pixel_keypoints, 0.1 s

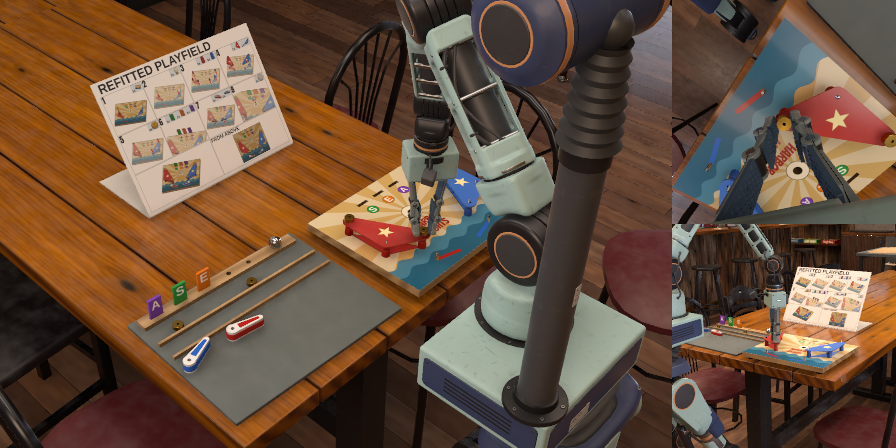R 173 0 1742, -1 79 61, -99 9 -13, 20. Base. Camera 1154, 0 -79 -61

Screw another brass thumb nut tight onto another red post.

R591423500594500496578495505 B500500500
